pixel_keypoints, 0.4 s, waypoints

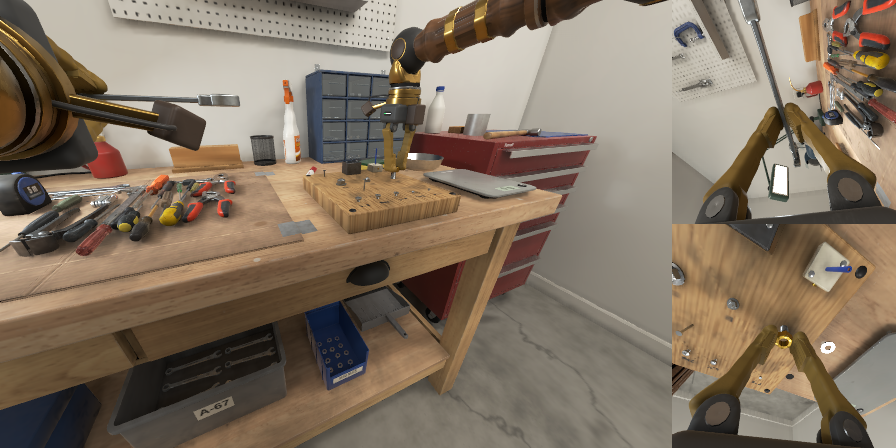R 137 -137 516, -1 90 44, 79 -26 55, 18. L -230 -117 206, -44 -40 80, -1 89 45, 4. Camera 172, 1 -90 -44

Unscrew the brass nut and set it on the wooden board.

R565320499558409494558406504 L146291502256326496246290506
